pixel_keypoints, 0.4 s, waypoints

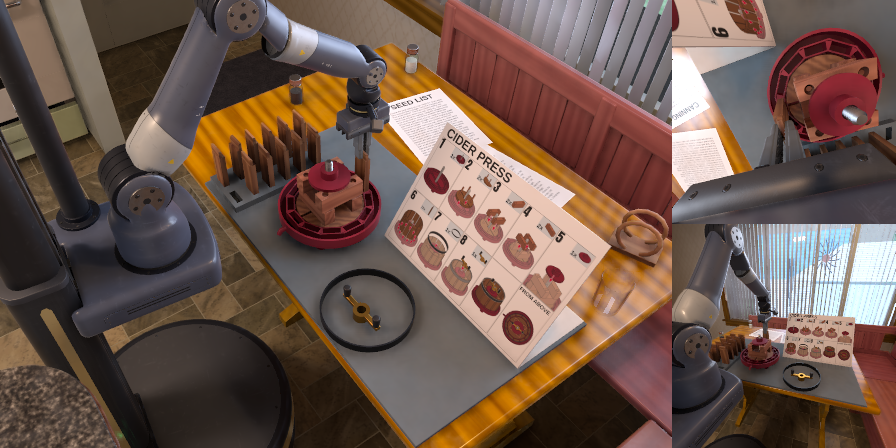R 59 -165 1433, 0 68 74, -83 41 -37, 7. Base. Camera 1862, 0 -68 -73

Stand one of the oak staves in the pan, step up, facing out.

R526333505529393504521398506 B500500500
